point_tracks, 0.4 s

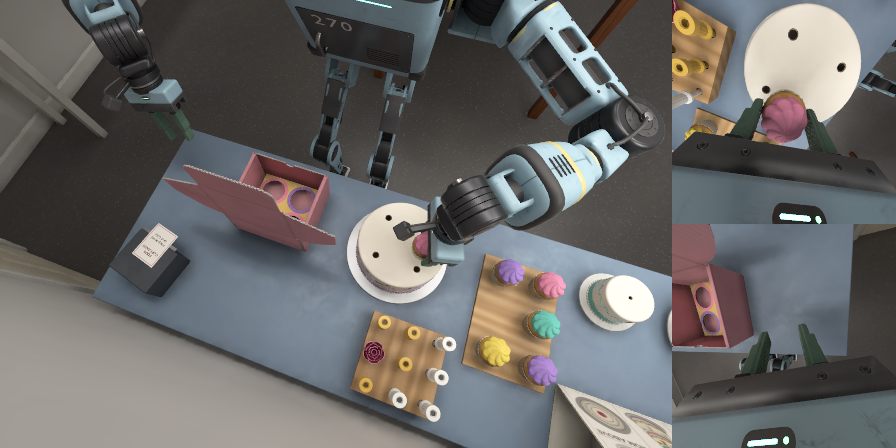R -363 -210 771, 17 61 78, -95 -12 30, 40. L 184 45 670, -5 33 94, 8 -94 33, 57. Base. Camera 819, -2 -34 -94
0: (147.7, 84.5, 0.678)
1: (189.3, 133.2, 0.762)
2: (168.6, 132.2, 0.780)
10: (448.8, 226.3, 0.557)
11: (426.2, 227.2, 0.683)
12: (426.5, 264.0, 0.657)
base: (0.000, 0.000, 0.000)

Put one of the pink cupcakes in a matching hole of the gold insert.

0: (147.7, 84.5, 0.678)
1: (189.4, 133.2, 0.762)
2: (168.6, 132.2, 0.780)
10: (395.1, 200.1, 0.571)
11: (387.6, 206.0, 0.696)
12: (377.0, 239.1, 0.672)
